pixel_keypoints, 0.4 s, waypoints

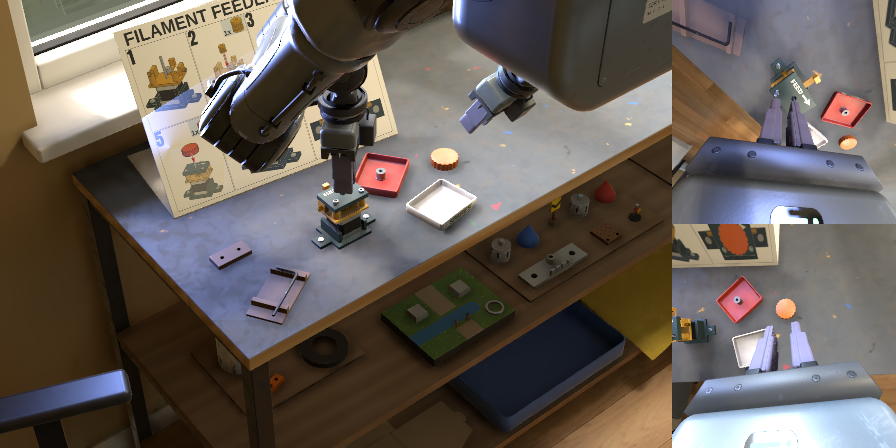R 219 -164 1743, -34 38 86, 74 -45 50, 22. L 13 -64 1653, 2 75 66, 17 -65 74, 13. Base. Camera 1148, -2 -75 -66

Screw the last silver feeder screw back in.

R675286500 L498343496492433495507449498 B500500500
